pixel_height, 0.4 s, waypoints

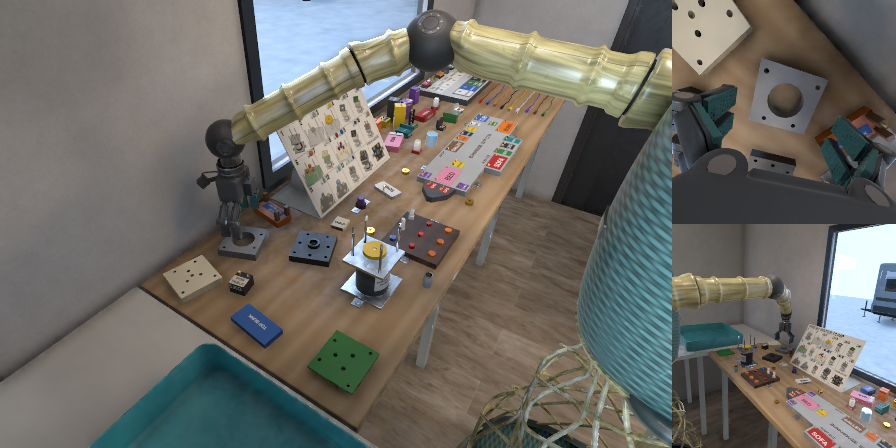R -244 660 837, 0 100 0, 20 0 98, 111. Base. Camera 744, 0 63 78, 100 0 0

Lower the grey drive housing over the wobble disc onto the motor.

R245241010500501500501 B500500500
